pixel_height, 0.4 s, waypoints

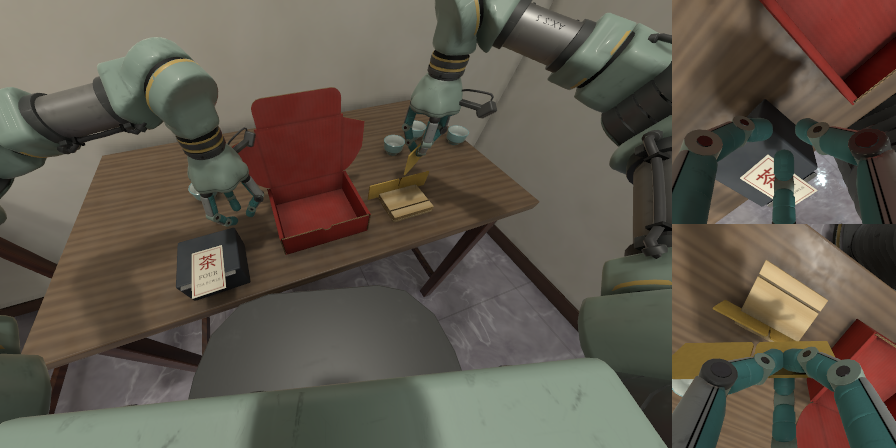R 188 309 447, 0 100 0, -93 0 -36, 0, tips 0 -8 146, 6 3 146, -8 5 147. L -198 360 305, 0 100 0, 100 0 9, 23, tips 0 20 147, 17 -10 146, -17 -10 146. Base. Camera 492, 0 80 60, 100 0 0

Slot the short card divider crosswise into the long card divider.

R416153163501444500500t500511494i484496490m517488488 L238211131500500500501i500499500m499500500
